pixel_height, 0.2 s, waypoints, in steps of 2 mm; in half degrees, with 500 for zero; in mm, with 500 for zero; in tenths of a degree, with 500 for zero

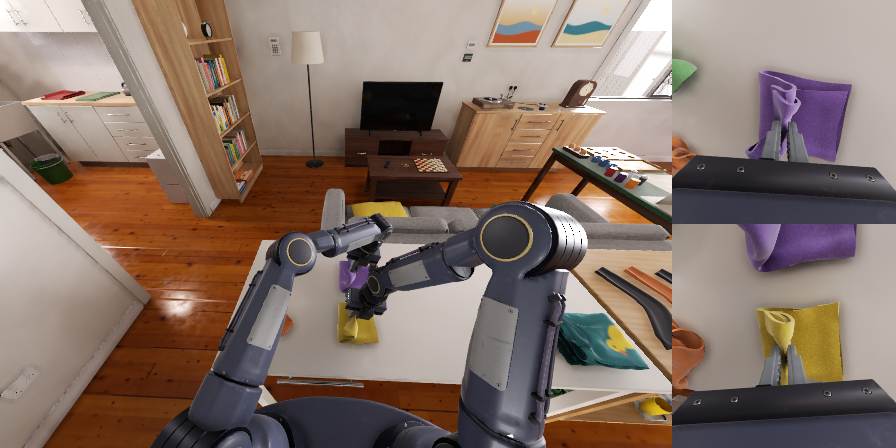R 58 686 342, -29 95 8, 96 29 -4, 8. L 68 686 519, -29 96 1, 96 29 -5, 8. Base. Camera 1596, 0 66 75, 100 0 0

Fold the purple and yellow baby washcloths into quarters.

R357316448500499506496 L356270448501500506497
